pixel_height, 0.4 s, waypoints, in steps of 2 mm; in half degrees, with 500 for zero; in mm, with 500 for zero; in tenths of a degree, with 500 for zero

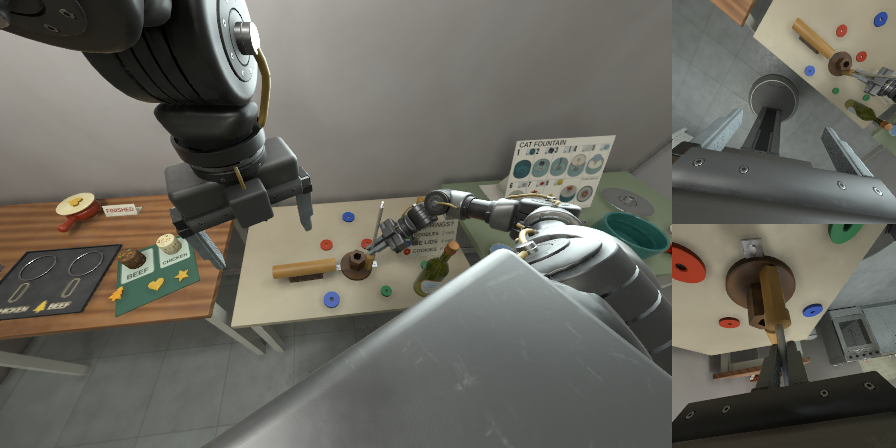R 125 678 435, -74 64 -20, 26 0 -96, 10. L -95 242 173, 0 100 0, 86 0 50, 110. Base. Camera 1493, 0 77 63, 100 0 0

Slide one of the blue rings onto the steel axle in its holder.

R371245421500500500491 L263237626
